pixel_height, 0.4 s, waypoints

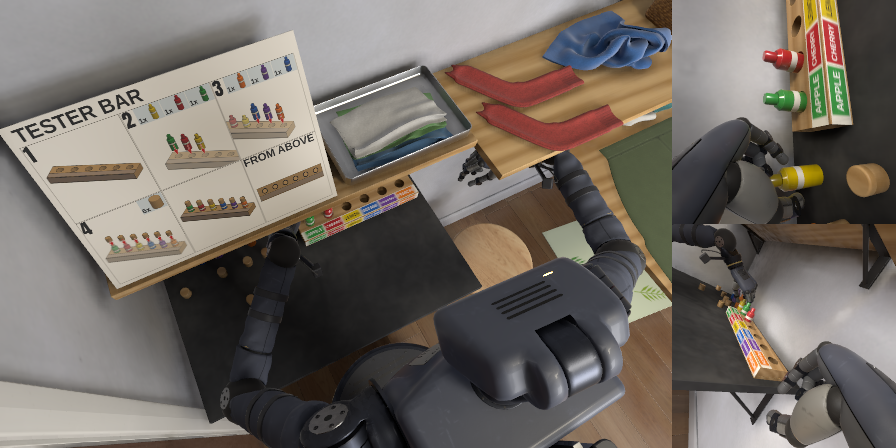R 356 1013 614, -51 85 -10, -86 -50 13, 10, tips 15 29 124, 15 65 125, 6 43 74, -10 40 66, -21 39 60. L -160 1037 480, -52 82 25, -44 0 -90, 22, tips 15 -21 124, 16 -72 125, 6 -43 74, -10 -40 66, -22 -39 60. Base. Camera 1085, 0 90 43, 100 0 0

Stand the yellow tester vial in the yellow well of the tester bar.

R466179073t500501500i500499500m500500499l500500500 L276227049500500500493t500495500i500504500m500500500r500500499l501499500 B500500500
